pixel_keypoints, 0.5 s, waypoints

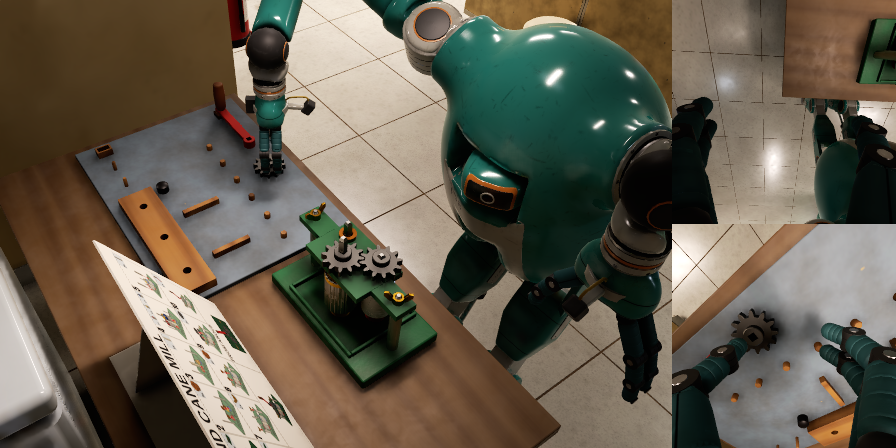R -125 -142 1286, -3 69 72, 1 72 -69, 70, tips 0 -44 145, 12 43 147, -12 43 147. L 286 131 741, -2 69 73, -57 -61 56, 126, tips 0 75 145, 12 -74 147, -12 -74 147. Base. Camera 928, 2 -69 -73

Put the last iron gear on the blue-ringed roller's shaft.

R429310533438362531425404531t500499500i500501500m500501500 L781570500699605500799739500 B500500500
